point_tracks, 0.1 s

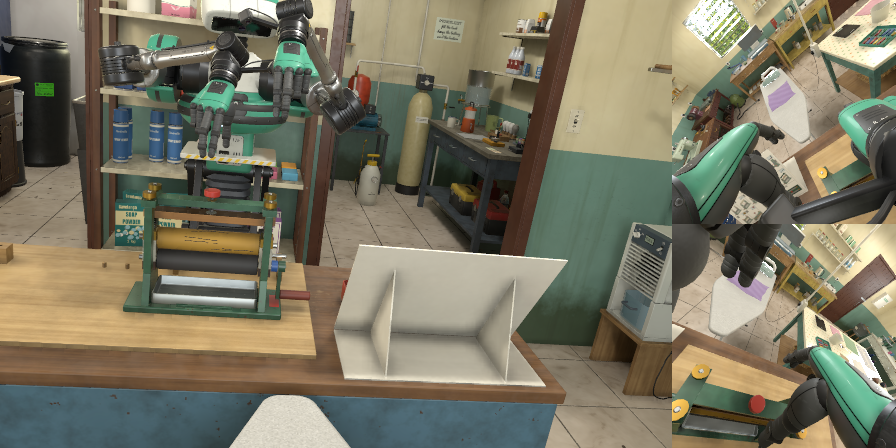R -248 -161 1201, -13 95 30, -14 28 -95, 96, tips 15 -12 123, 23 106 124, 6 106 125, -10 40 66, -21 39 60. L -115 -239 1187, -12 94 31, -11 -32 94, 96, tips 15 12 123, 23 -106 124, 6 -106 125, -10 -40 66, -22 -39 59. Base. Camera 630, 12 -94 -31
0: (220.3, 87.8, 1.166)
1: (225.1, 142.0, 1.257)
2: (206.6, 150.5, 1.146)
3: (0.015, -0.012, 0.123)
4: (0.023, 0.106, 0.124)
5: (0.006, 0.106, 0.125)
6: (-0.010, 0.040, 0.066)
7: (-0.021, 0.039, 0.060)
10: (284.6, 46.7, 1.149)
11: (278.6, 103.4, 1.241)
12: (279.7, 111.0, 1.132)
13: (0.015, 0.012, 0.123)
14: (0.023, -0.106, 0.124)
15: (0.006, -0.106, 0.125)
16: (-0.010, -0.040, 0.066)
17: (-0.022, -0.039, 0.059)
base: (0.000, 0.000, 0.000)

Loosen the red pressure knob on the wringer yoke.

0: (220.2, 89.0, 1.166)
1: (224.9, 143.2, 1.257)
2: (206.6, 151.7, 1.147)
3: (0.015, -0.007, 0.124)
4: (0.023, 0.098, 0.125)
5: (0.006, 0.101, 0.125)
6: (-0.010, 0.041, 0.066)
10: (285.4, 50.2, 1.151)
11: (281.0, 106.8, 1.243)
12: (278.7, 114.2, 1.134)
13: (0.015, 0.007, 0.124)
14: (0.023, -0.098, 0.125)
15: (0.006, -0.101, 0.125)
16: (-0.010, -0.040, 0.067)
17: (-0.021, -0.039, 0.059)
